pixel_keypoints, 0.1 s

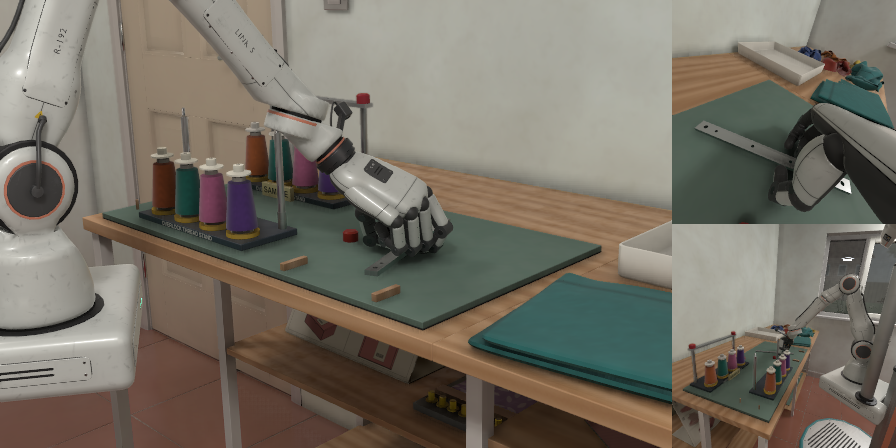R 115 45 1463, 19 81 55, 88 11 -45, 19, tips 24 38 154, 24 96 156, 9 61 105, -14 57 93, -30 56 84. Base. Camera 466, -3 -96 -28

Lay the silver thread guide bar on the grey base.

R559449500560539500579542501i500500500m500500500r500500500l500500500
